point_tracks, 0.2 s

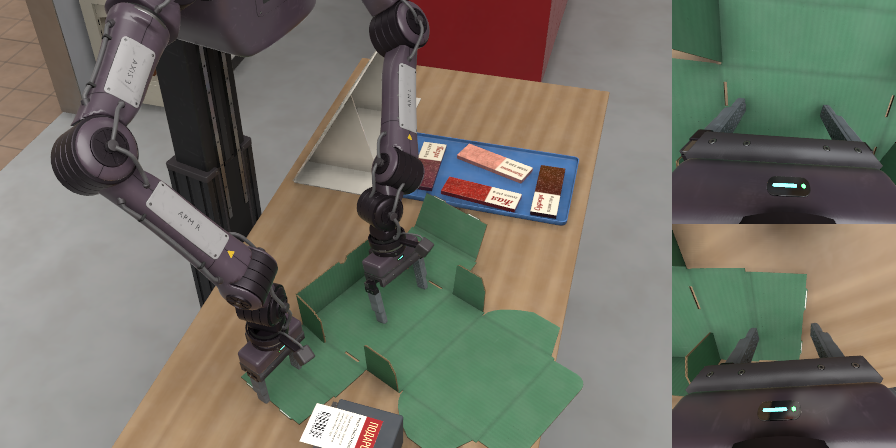R -98 269 1411, 9 71 70, -62 59 -51, 75. L 128 146 1568, 23 84 50, -70 50 -52, 109. Base. Camera 1168, -5 -75 -66
0: (268.5, 335.5, 1.327)
1: (296.6, 359.1, 1.435)
2: (260.5, 396.7, 1.386)
10: (388.6, 247.4, 1.508)
11: (378.7, 317.0, 1.534)
12: (422.4, 280.3, 1.601)
base: (0.000, 0.000, 0.000)

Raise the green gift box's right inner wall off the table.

0: (271.0, 343.9, 1.342)
1: (298.5, 366.6, 1.450)
2: (263.0, 404.1, 1.401)
10: (389.0, 249.8, 1.512)
11: (379.0, 319.1, 1.538)
12: (422.8, 282.2, 1.605)
